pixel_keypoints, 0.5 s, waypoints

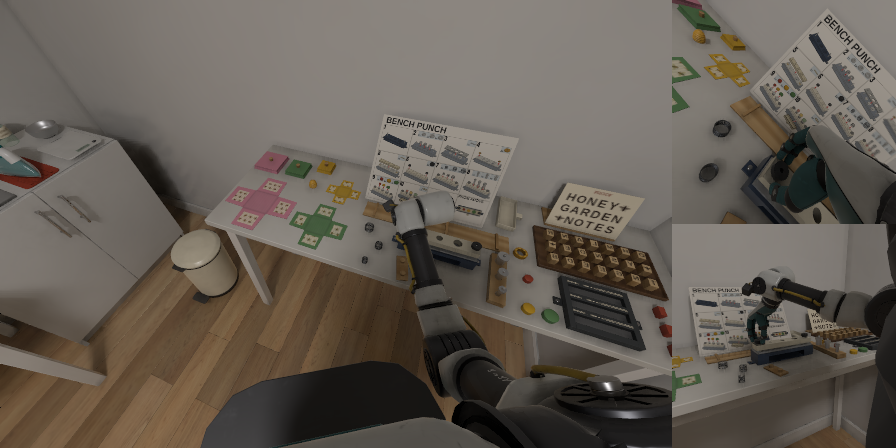R 228 7 816, 1 64 77, 14 -76 63, 33, tips 15 23 124, 24 71 125, 7 71 125, -10 39 65, -21 39 58. Base. Camera 1517, 0 -64 -77

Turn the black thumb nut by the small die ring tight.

R581461501581509507563495494t500500500i501501500m500500500r500501501l500500502 B500500500
